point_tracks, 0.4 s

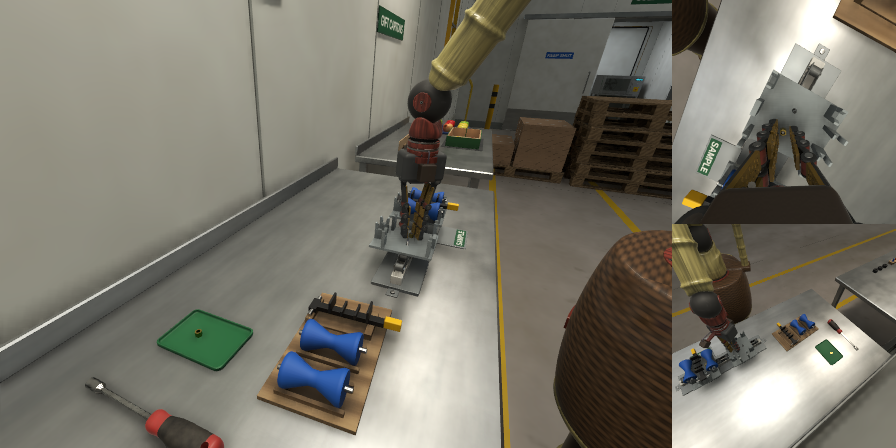R 174 11 752, -2 90 44, -99 4 -13, 18. Base. Camera 411, 3 -90 -44
0: (417.4, 178.0, 0.700)
1: (418.3, 227.5, 0.754)
2: (402.5, 228.2, 0.749)
base: (0.000, 0.000, 0.000)

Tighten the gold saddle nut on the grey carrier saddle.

0: (417.5, 177.9, 0.699)
1: (414.6, 227.6, 0.753)
2: (406.3, 227.9, 0.750)
